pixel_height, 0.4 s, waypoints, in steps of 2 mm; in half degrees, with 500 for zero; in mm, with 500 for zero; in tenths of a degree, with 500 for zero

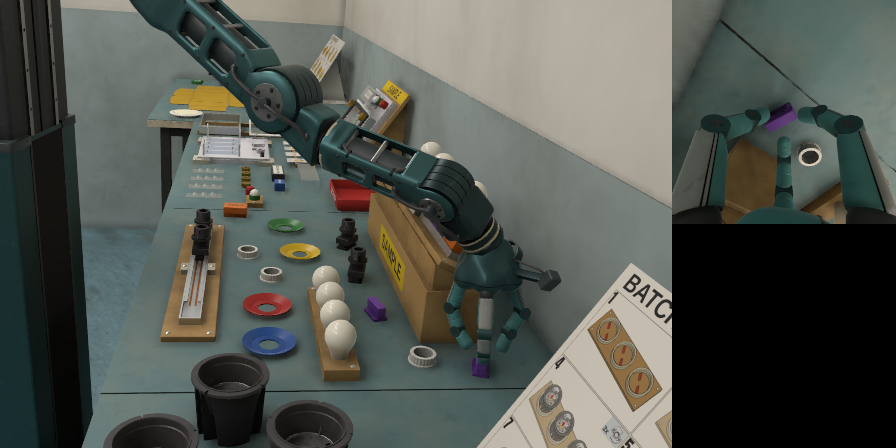R 247 475 838, 8 99 -9, -96 6 -29, 39, tips 0 -28 153, 24 14 153, -25 14 153. Base. Camera 1318, 2 34 94, 100 -7 0

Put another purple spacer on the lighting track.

R481353413500500499501t500500500i500500500m500500500 B500500500
